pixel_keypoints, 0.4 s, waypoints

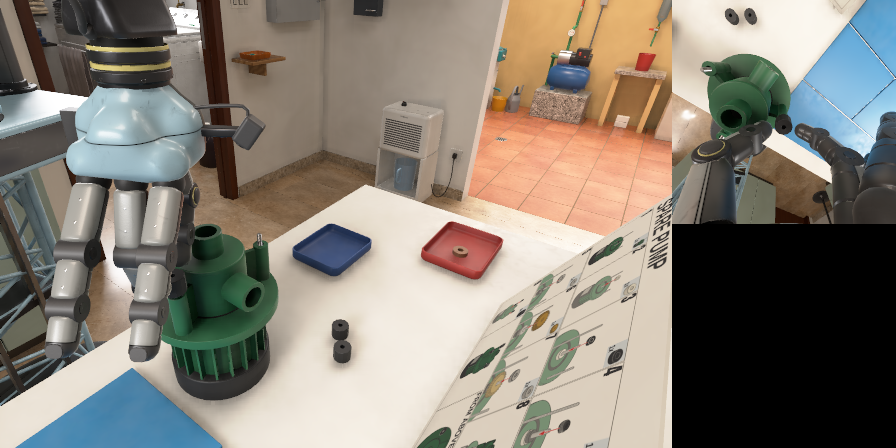R -170 39 421, -4 88 47, -2 47 -88, 30, tips 0 -28 176, 30 122 159, 0 25 178, -30 122 159. Base. Camera 467, 3 -86 -51

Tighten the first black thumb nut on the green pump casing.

R306387497323541491344575511t500500500i500502498m500500500r500502498 B500500500
